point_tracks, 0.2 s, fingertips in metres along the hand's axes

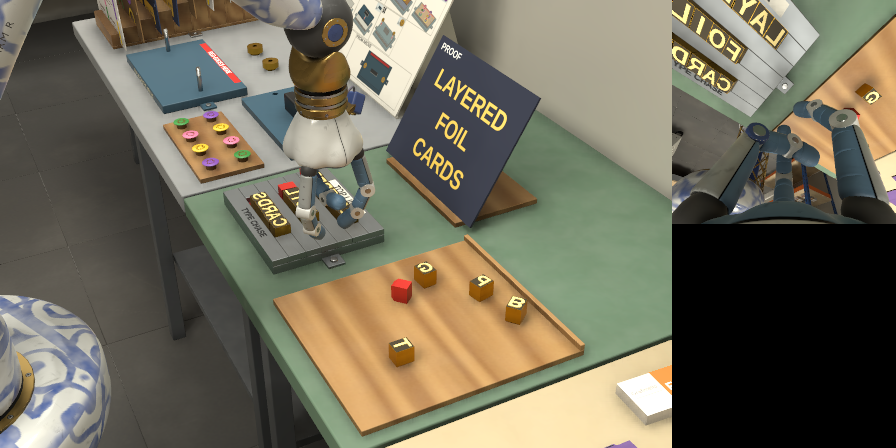R -12 -7 1149, 3 83 56, 57 45 -69, 31, tips 0 28 103, 18 10 146, -18 11 147. Base. Camera 689, -4 -84 -54
0: (321.5, 130.1, 1.082)
1: (313.2, 208.4, 1.167)
2: (337.0, 227.0, 1.132)
3 thumb: (0.000, 0.028, 0.103)
4 index: (0.018, 0.010, 0.146)
5 middle: (-0.018, 0.011, 0.147)
base: (0.000, 0.000, 0.000)

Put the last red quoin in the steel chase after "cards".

0: (325.7, 132.9, 1.077)
1: (312.7, 210.7, 1.162)
2: (341.4, 228.3, 1.131)
4 index: (0.019, 0.010, 0.146)
5 middle: (-0.019, 0.011, 0.147)
